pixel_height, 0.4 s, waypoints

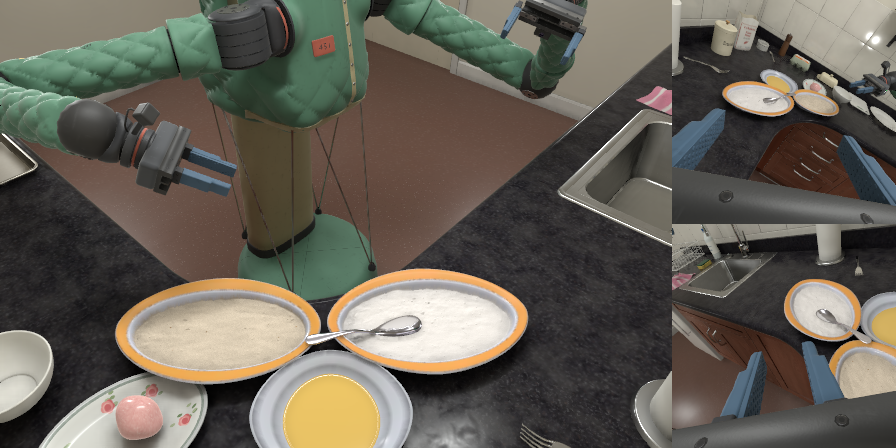R -174 517 698, 92 40 -4, -7 6 -100, 36. L 375 431 1005, -50 26 -83, -86 -23 45, 110. Camera 756, 0 66 75, 100 0 0

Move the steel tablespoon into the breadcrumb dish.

R289248165496477520500 L535042326500500500500
